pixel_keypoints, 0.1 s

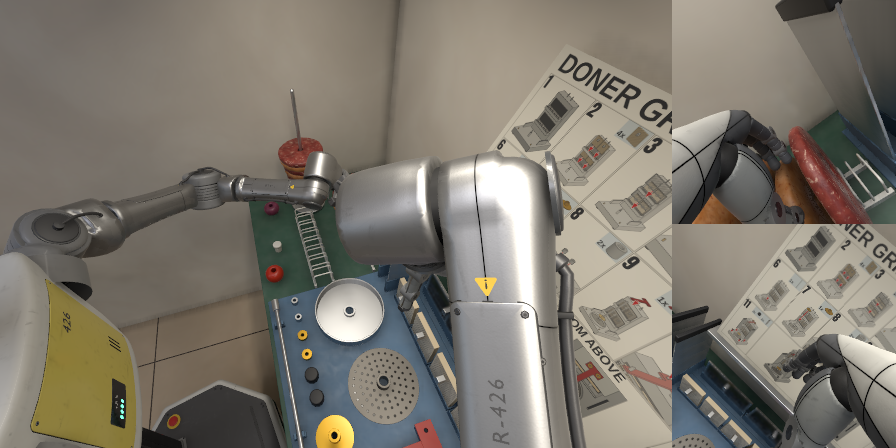R 142 76 441, 4 66 75, 88 -37 28, 104, tips 9 -10 133, 25 112 135, 7 113 135, -11 113 131. L 92 -34 984, 12 63 77, -95 29 -10, 50, tips 13 -18 134, 25 -83 136, 6 -85 135, -12 -84 131. Base. Camera 899, -4 -66 -75

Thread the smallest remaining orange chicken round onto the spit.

R623494501t500500500m500500500r500500500 L515446500513492503531481497t500500500m500504500 B500500500
